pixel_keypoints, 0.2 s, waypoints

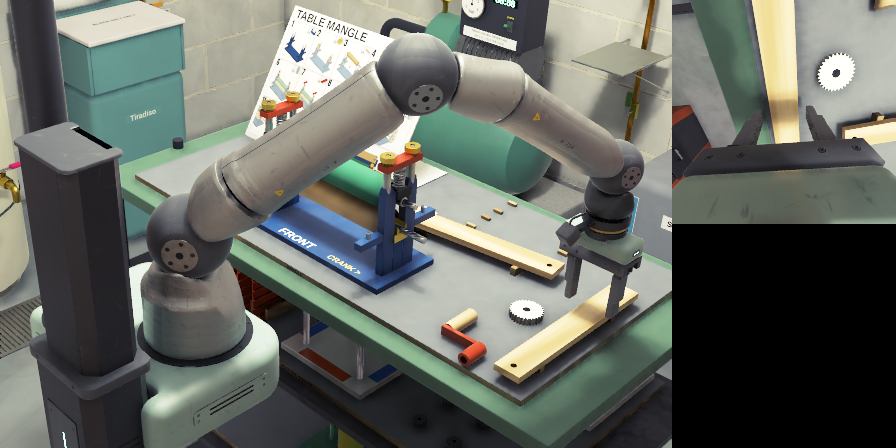R 387 113 1512, -2 87 50, -70 -37 62, 62. Base. Camera 904, 2 -87 -50

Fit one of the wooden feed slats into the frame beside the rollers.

R764519505 B500500500
